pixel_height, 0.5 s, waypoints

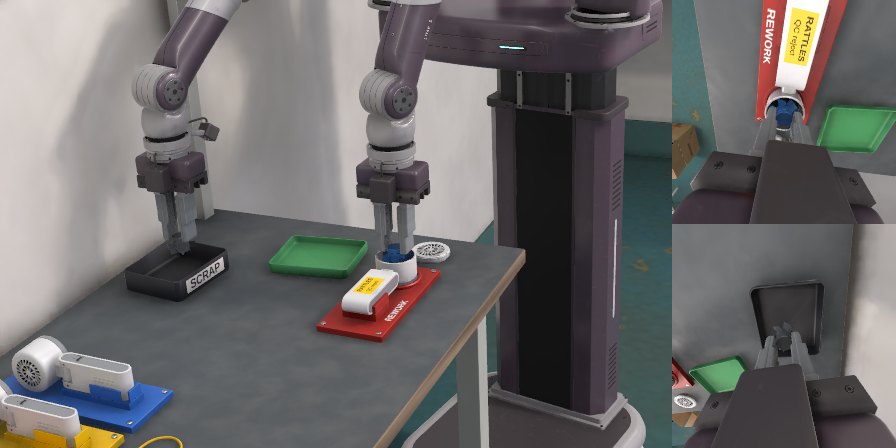R -289 667 1561, 0 100 -2, -90 1 44, 22. L 37 679 1491, -1 100 0, -89 0 45, 23. Base. Camera 750, -3 40 92, 100 7 0

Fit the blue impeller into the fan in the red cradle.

R179229083500500500478 L394245065500500500477 B500500500
